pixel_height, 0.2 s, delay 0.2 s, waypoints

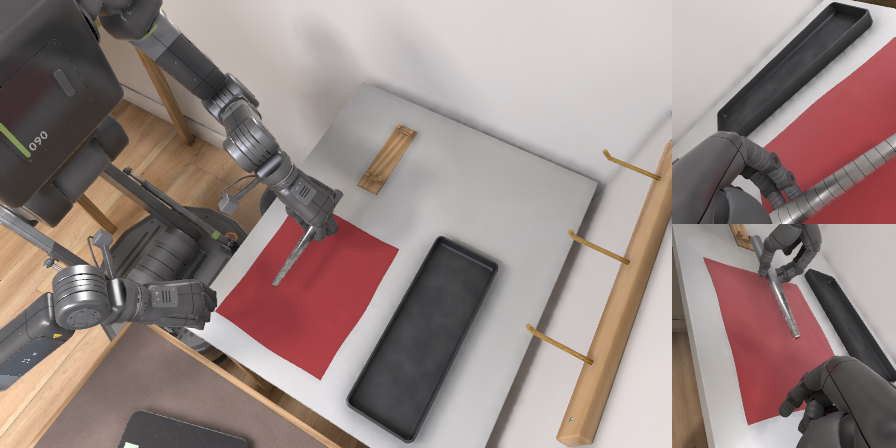R -279 843 262, 2 100 1, 97 -2 23, 22, tips 15 21 124, 15 73 125, 6 43 74, -10 40 66, -22 39 60. L -69 845 419, 6 100 3, -85 3 53, 16, tips 15 -27 124, 25 -58 125, 5 -59 125, -10 -42 56, -22 -41 51. Base. Camera 908, -3 89 45, 100 3 0

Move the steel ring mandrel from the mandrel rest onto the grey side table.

R195308066500500499499t500500500i500500500m500501500r500500500l500500500 L296256033500500500485t503471490i496513495m500514493r501501500l501501500 B499501500
